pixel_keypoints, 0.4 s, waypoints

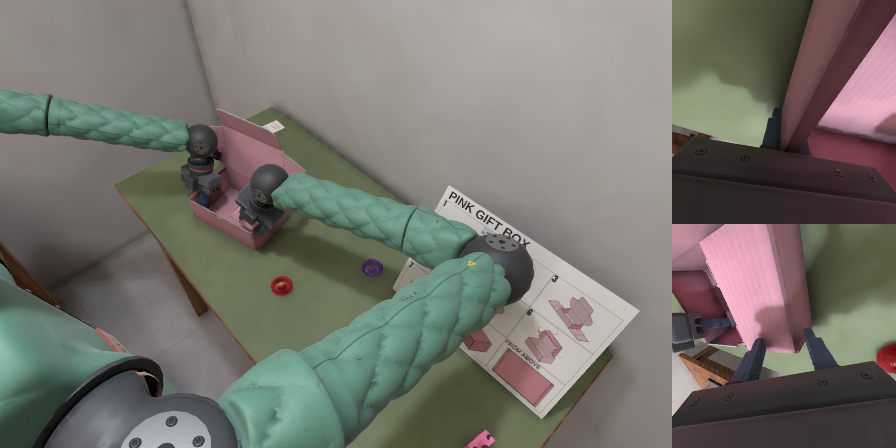R -215 -1 1151, -34 41 84, 76 65 -1, 54. L -390 -48 1289, -16 82 55, 83 41 -37, 9. Base. Camera 959, -2 -65 -76

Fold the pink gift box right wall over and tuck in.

R421462529406494524426516514 L366419502368477502363473499 B500500500
